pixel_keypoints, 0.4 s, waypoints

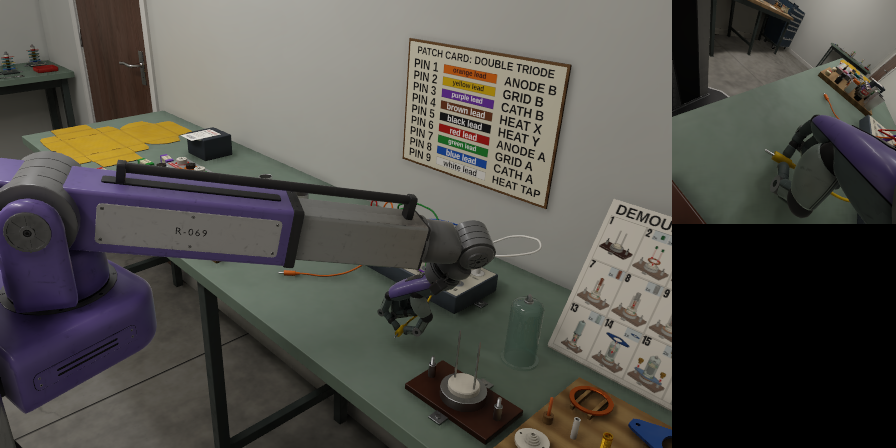R 125 207 1147, -3 95 31, -81 -21 54, 0, tips 18 37 104, 19 59 103, 7 32 70, -8 28 64, -17 31 57. Base. Camera 708, 1 -90 -43

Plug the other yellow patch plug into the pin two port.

R568571499569661499559656499t501505498i501496498m500500500r500500499l501500501
